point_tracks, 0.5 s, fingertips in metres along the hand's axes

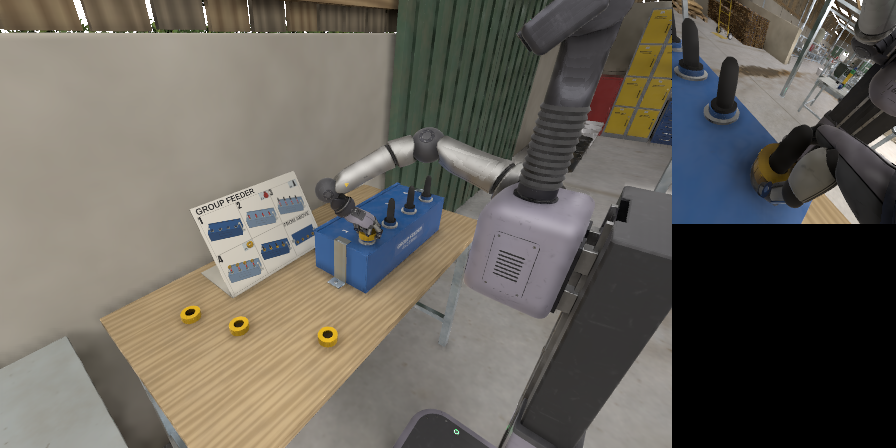R 97 27 1015, 16 63 76, 92 19 -35, 45, tips 12 11 104, 20 69 106, 5 69 105, -8 37 47. Base. Camera 713, 0 -86 -50
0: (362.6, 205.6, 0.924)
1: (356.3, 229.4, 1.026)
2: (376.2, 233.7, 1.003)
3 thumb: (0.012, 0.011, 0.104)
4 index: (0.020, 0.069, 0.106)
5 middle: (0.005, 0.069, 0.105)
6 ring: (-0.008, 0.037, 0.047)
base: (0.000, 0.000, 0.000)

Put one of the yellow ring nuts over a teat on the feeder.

0: (352.7, 199.4, 0.962)
1: (365.1, 227.4, 1.040)
2: (366.7, 235.8, 0.996)
3 thumb: (0.014, 0.032, 0.100)
4 index: (0.019, 0.061, 0.105)
5 middle: (0.005, 0.059, 0.103)
